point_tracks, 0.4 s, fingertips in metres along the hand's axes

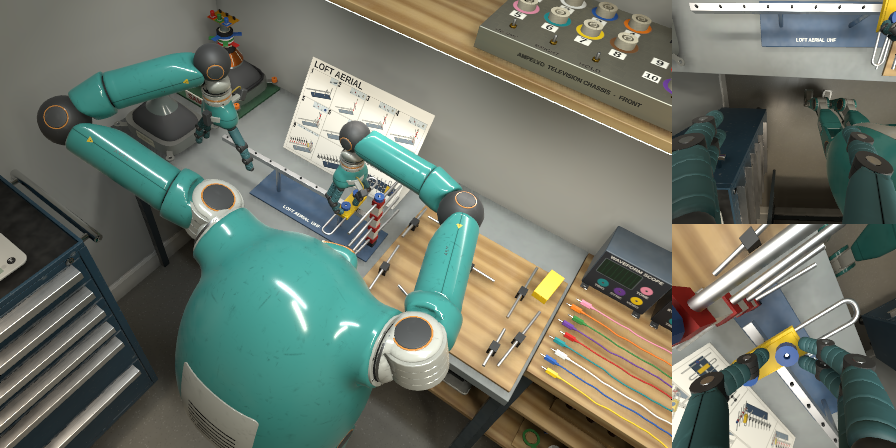R 30 -52 1363, -6 62 78, -90 31 -31, 31, tips 0 -25 145, 12 24 146, -12 24 146. L -255 -171 1201, -6 62 78, 80 50 -33, 126, tips 0 75 145, 12 -74 147, -12 -74 147. Base. Camera 1186, 6 -62 -78
0: (350.0, 171.0, 1.269)
1: (355.1, 200.2, 1.371)
2: (337.5, 206.0, 1.355)
3 thumb: (0.000, -0.025, 0.145)
4 index: (0.012, 0.024, 0.146)
5 middle: (-0.012, 0.024, 0.146)
10: (218.2, 107.7, 1.107)
11: (247.7, 163.6, 1.177)
12: (201.7, 134.7, 1.226)
13 thumb: (0.000, 0.075, 0.145)
14 index: (0.012, -0.074, 0.147)
15 middle: (-0.012, -0.074, 0.147)
base: (0.000, 0.000, 0.000)

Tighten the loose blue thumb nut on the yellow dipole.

0: (349.2, 171.0, 1.269)
1: (347.4, 195.7, 1.379)
2: (343.4, 210.1, 1.348)
3 thumb: (0.000, -0.026, 0.145)
4 index: (0.012, 0.023, 0.147)
5 middle: (-0.012, 0.023, 0.146)
10: (218.2, 107.8, 1.107)
11: (247.7, 163.7, 1.177)
12: (201.7, 134.7, 1.226)
